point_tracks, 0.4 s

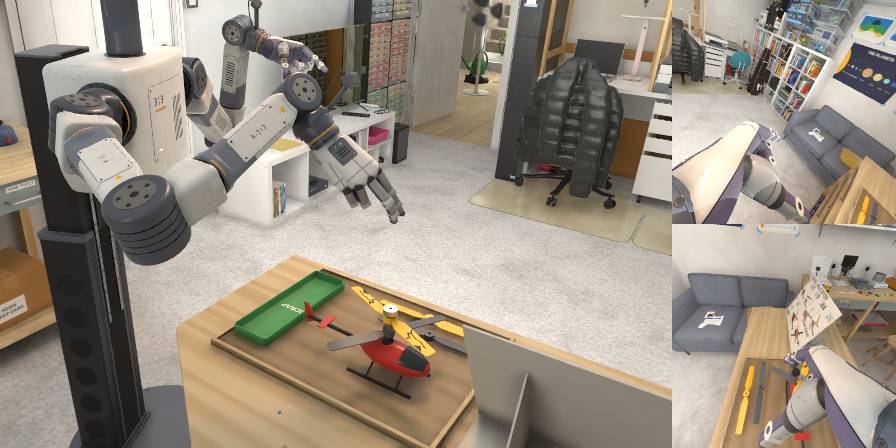R 67 -43 1048, 32 64 70, 59 44 -68, 96, tips 15 -12 123, 24 105 124, 6 106 125, -10 40 67, -22 39 60. L -80 -401 1559, 46 78 -43, -83 21 -51, 72, tips 15 12 123, 16 -105 124, 6 -44 74, -10 -40 66, -22 -39 60. Base. Camera 1521, 3 -91 -42
0: (352.6, 148.6, 0.964)
1: (353.0, 185.4, 1.087)
2: (394.9, 212.4, 1.009)
3: (0.015, -0.012, 0.123)
4: (0.024, 0.105, 0.124)
5: (0.006, 0.106, 0.125)
6: (-0.010, 0.040, 0.067)
7: (-0.022, 0.039, 0.060)
10: (284.9, 40.1, 1.611)
11: (289.0, 71.2, 1.536)
12: (319.2, 68.3, 1.582)
13: (0.015, 0.012, 0.123)
14: (0.016, -0.105, 0.124)
15: (0.006, -0.044, 0.074)
16: (-0.010, -0.040, 0.066)
17: (-0.022, -0.039, 0.060)
base: (0.000, 0.000, 0.000)

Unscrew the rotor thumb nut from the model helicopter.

0: (349.9, 162.5, 0.946)
1: (359.6, 212.9, 1.053)
2: (391.1, 235.2, 0.953)
5: (0.005, 0.106, 0.125)
6: (-0.010, 0.040, 0.066)
7: (-0.021, 0.039, 0.060)
10: (284.9, 40.2, 1.611)
11: (289.0, 71.3, 1.536)
12: (319.2, 68.3, 1.582)
14: (0.015, -0.106, 0.124)
15: (0.006, -0.043, 0.075)
16: (-0.010, -0.040, 0.067)
17: (-0.021, -0.039, 0.061)
